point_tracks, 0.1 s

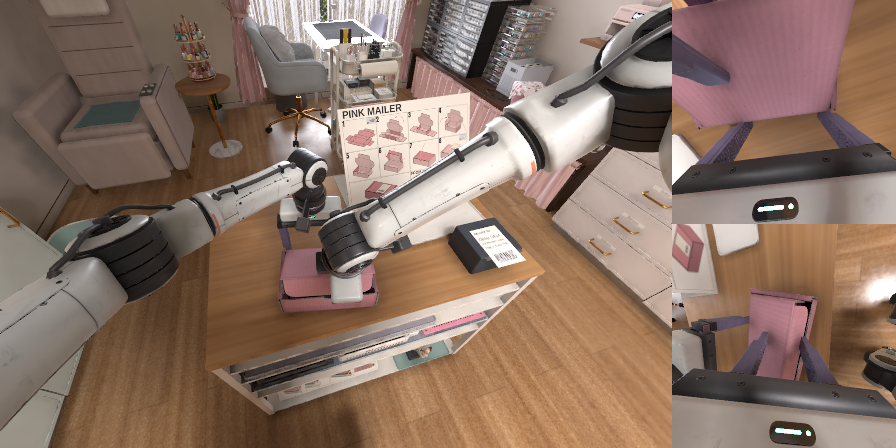R 9 110 574, -2 34 94, 6 94 -34, 59. L -54 66 694, 0 65 76, -100 6 -5, 120. Base. Head -3 48. Camera 1303, 0 -67 -74
0: (342.1, 263.3, 0.461)
1: (338.1, 256.3, 0.587)
2: (340.7, 293.3, 0.561)
10: (311.0, 217.4, 0.603)
11: (286.9, 250.0, 0.690)
12: (341.1, 246.7, 0.697)
base: (0.000, 0.000, 0.000)
head: (-0.053, 0.838)

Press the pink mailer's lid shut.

0: (341.7, 258.0, 0.470)
1: (337.9, 257.3, 0.595)
2: (340.5, 293.0, 0.562)
10: (311.2, 217.9, 0.603)
11: (287.1, 250.4, 0.691)
12: (341.3, 247.3, 0.697)
